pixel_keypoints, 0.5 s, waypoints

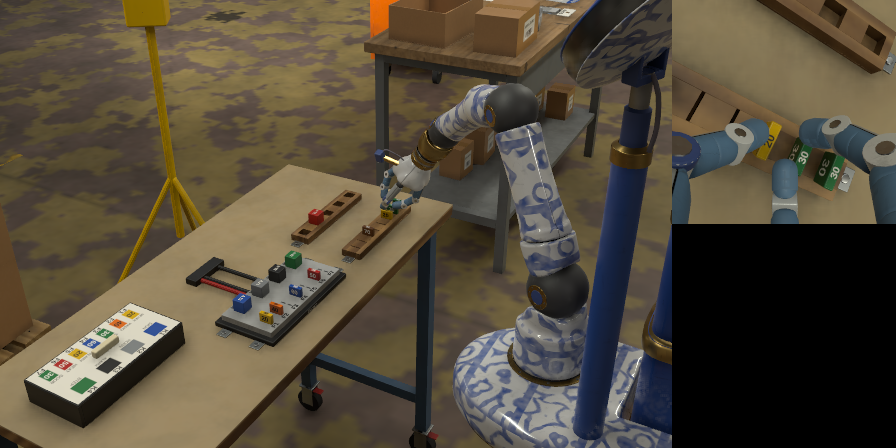R 127 -55 1998, -45 59 67, 51 -44 73, 24, tips 0 -20 146, 17 10 147, -17 11 146. Base. Camera 1023, -3 -86 -50

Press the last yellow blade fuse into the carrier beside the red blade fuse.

R576427503545480502556467504t500500500i499499499m500500500
